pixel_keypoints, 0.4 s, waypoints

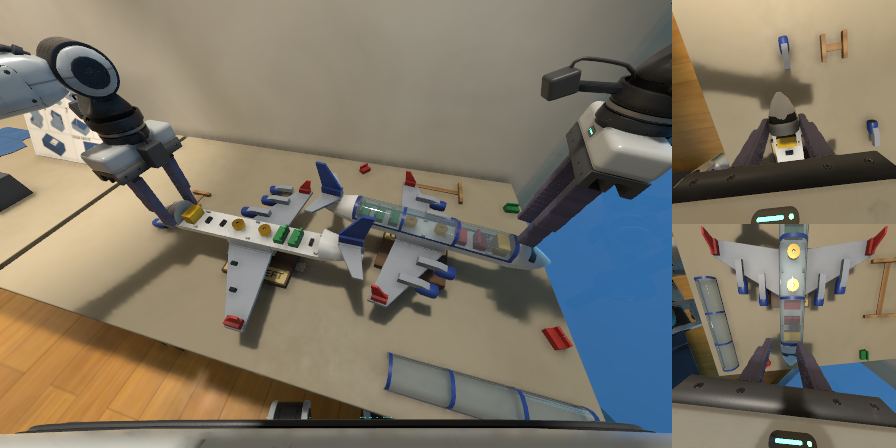R 312 4 361, 0 66 75, 49 -65 57, 45. L -340 -31 487, -1 67 74, 28 -71 65, 54. Base. Head 0 49. Camera 474, 0 -66 -75

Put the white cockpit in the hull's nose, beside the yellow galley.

R755405501 L306397479353457479329488487 B500500500 E500500
